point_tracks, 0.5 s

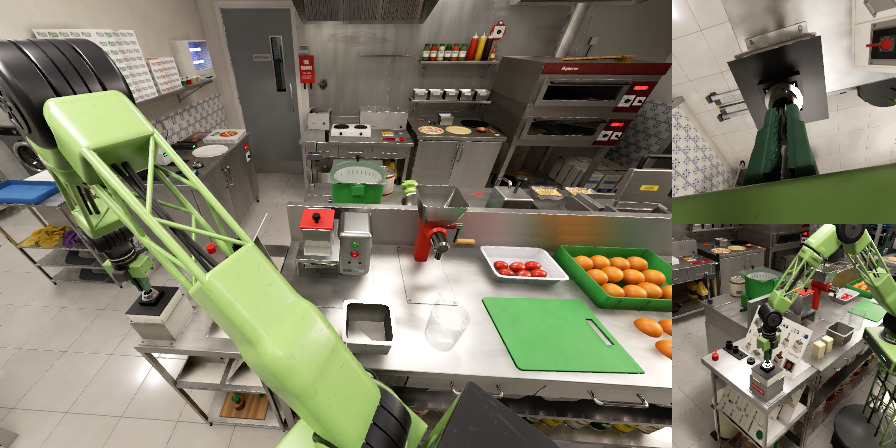R -621 217 826, 0 80 60, 100 4 -4, 8. Camera 871, 0 -80 -60
0: (127.8, 263.2, 0.755)
1: (141.4, 288.9, 0.827)
2: (149.8, 289.3, 0.826)

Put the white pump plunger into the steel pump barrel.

0: (128.6, 264.5, 0.758)
1: (143.4, 290.1, 0.830)
2: (149.4, 290.4, 0.829)
